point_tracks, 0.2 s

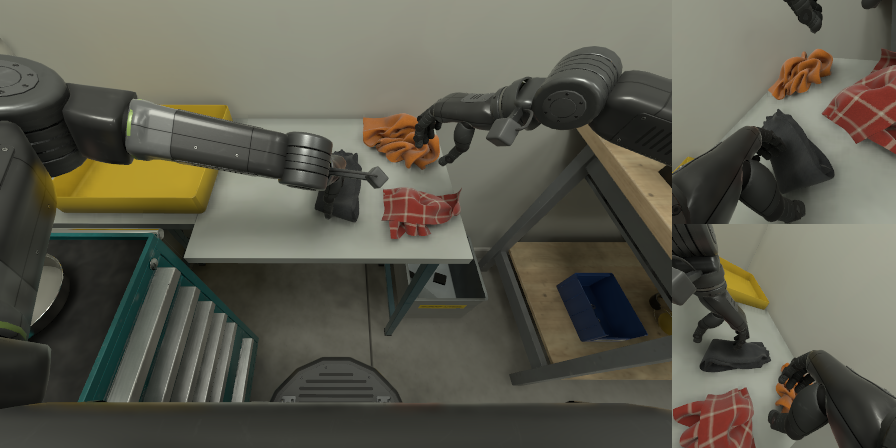R 182 -139 535, -11 44 89, -66 -71 27, 39, tips 15 20 124, 21 74 125, 4 73 125, -12 74 122, -27 76 109. L -6 -58 614, 0 56 83, -21 81 -55, 73, tips 15 -3 125, 21 -91 126, 4 -91 126, -12 -92 121, -27 -92 108. Base. Head 0 55. Camera 529, 0 -56 -83
0: (465.4, 95.0, 0.428)
1: (444.0, 159.0, 0.527)
2: (420.6, 139.1, 0.542)
3: (0.015, 0.020, 0.124)
4: (0.021, 0.074, 0.125)
5: (0.004, 0.073, 0.125)
6: (-0.012, 0.074, 0.122)
7: (-0.027, 0.076, 0.109)
10: (331.9, 153.6, 0.515)
11: (327.2, 213.3, 0.588)
12: (336.8, 180.3, 0.640)
13: (0.015, -0.003, 0.125)
14: (0.021, -0.091, 0.126)
15: (0.004, -0.091, 0.126)
16: (-0.012, -0.092, 0.121)
17: (-0.027, -0.092, 0.108)
base: (0.000, 0.000, 0.000)
head: (0.001, 0.960)

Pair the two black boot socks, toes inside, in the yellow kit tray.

3: (0.015, 0.019, 0.124)
4: (0.021, 0.073, 0.126)
6: (-0.013, 0.073, 0.121)
10: (331.9, 155.8, 0.519)
11: (327.2, 214.7, 0.593)
12: (336.7, 181.9, 0.644)
17: (-0.028, -0.094, 0.107)
